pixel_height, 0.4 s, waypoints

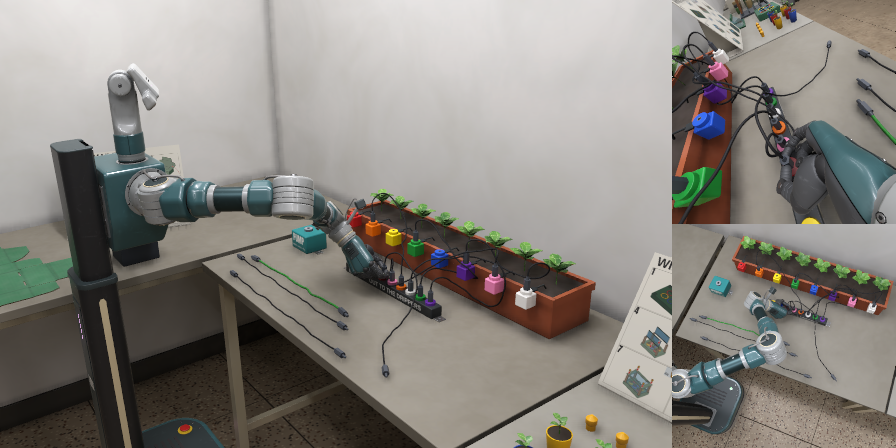R 113 785 1695, 72 64 27, 7 32 -95, 0, tips 14 37 104, 19 60 110, 7 45 62, -10 43 56, -22 42 50. Base. Camera 836, -1 35 94, 100 4 0

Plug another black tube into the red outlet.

R384277027500499502499t507524484i506473478m500500499r500500500l500500500 B500500500
